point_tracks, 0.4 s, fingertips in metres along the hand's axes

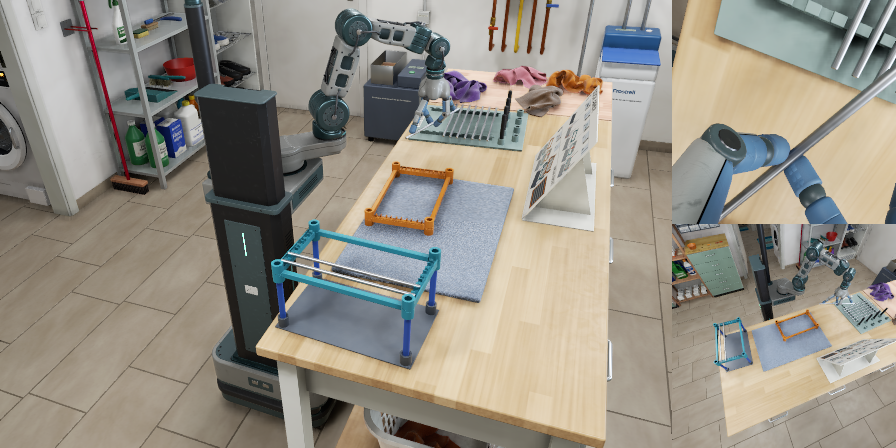R 333 -351 2028, 5 83 55, 73 35 -59, 2, tips 0 -7 156, 117 0 143, 0 13 156, -117 0 144. Base. Camera 1812, -4 -84 -55
0: (433.5, 87.0, 1.963)
1: (429.4, 119.8, 2.035)
2: (434.6, 121.3, 2.022)
3 thumb: (0.000, -0.007, 0.156)
4 index: (0.117, 0.000, 0.143)
5 middle: (0.000, 0.013, 0.156)
6 ring: (-0.117, 0.000, 0.144)
base: (0.000, 0.000, 0.000)

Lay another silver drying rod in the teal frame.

0: (429.2, 92.9, 1.869)
1: (425.3, 127.1, 1.942)
2: (429.6, 129.0, 1.928)
3 thumb: (0.000, 0.005, 0.149)
4 index: (0.111, 0.000, 0.148)
5 middle: (0.000, -0.009, 0.142)
6 ring: (-0.111, 0.000, 0.148)
